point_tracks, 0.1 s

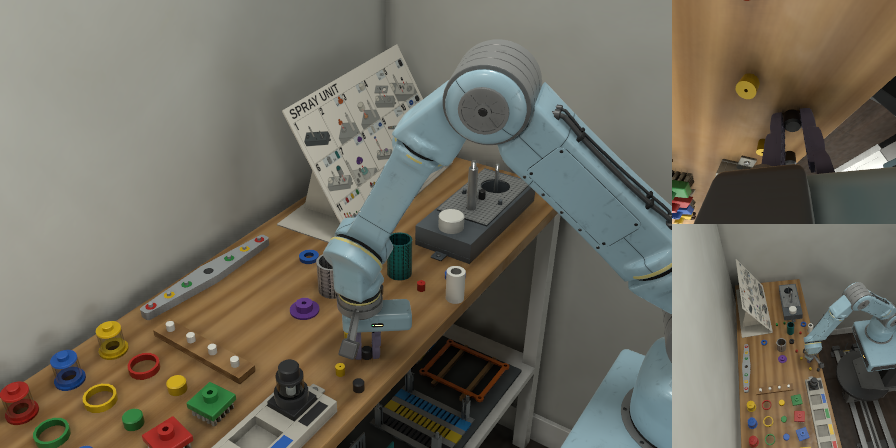R 41 201 1174, 4 84 54, 100 -5 -1, 17. Base. Camera 807, -4 -85 -53
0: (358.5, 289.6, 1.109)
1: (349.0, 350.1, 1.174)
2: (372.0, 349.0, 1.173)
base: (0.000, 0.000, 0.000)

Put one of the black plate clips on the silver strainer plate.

0: (359.2, 283.5, 1.107)
1: (354.9, 344.1, 1.172)
2: (367.5, 343.5, 1.171)
